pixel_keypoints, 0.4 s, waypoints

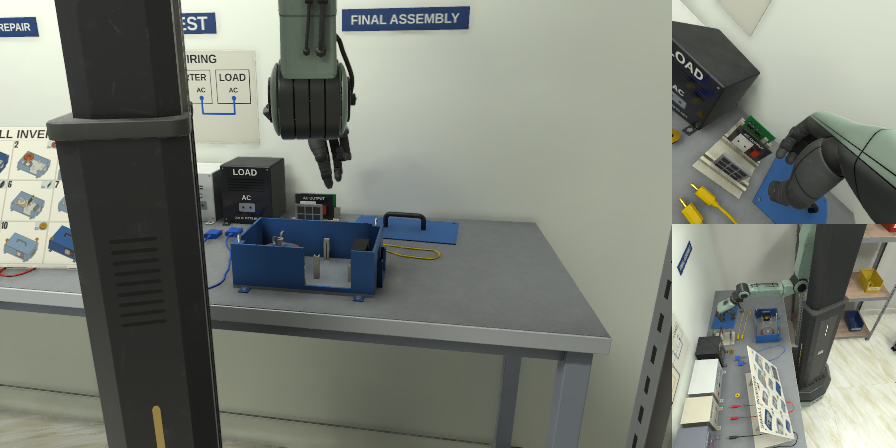R -12 -108 1154, 16 94 30, 17 -33 93, 37, tips 19 28 149, 31 83 150, 8 85 150, -13 48 80. Base. Camera 381, 0 -95 -30

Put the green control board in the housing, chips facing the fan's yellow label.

R485353573485428583489422568t500508500i500492500m500491500r500500500
